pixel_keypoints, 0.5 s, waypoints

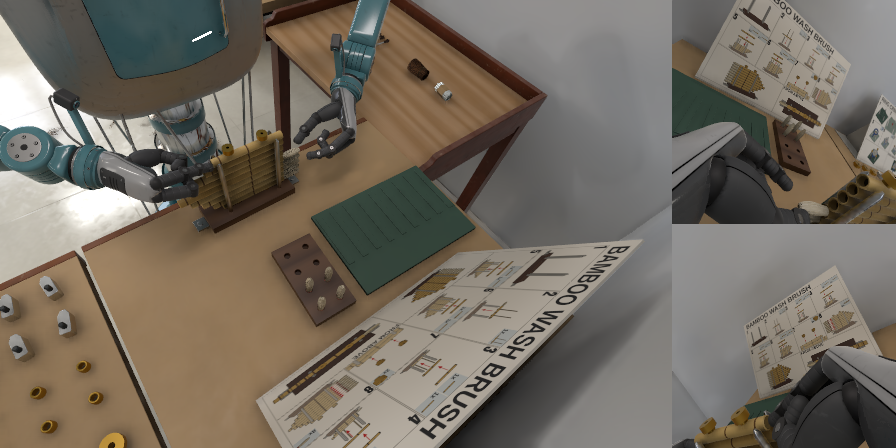R -205 -87 575, 80 -26 54, 55 67 -49, 0, tips 21 44 80, 17 51 125, 6 43 75. L -53 -144 690, -80 57 -17, -59 -77 23, 11, tips 15 -28 125, 15 -66 125, 6 -43 73. Base. Camera 586, 9 -54 -84

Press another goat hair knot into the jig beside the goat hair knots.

R282438501t500500500i500501500m500500500 L542355288491430411500447407t500500500i500501500m500500501 B500500500
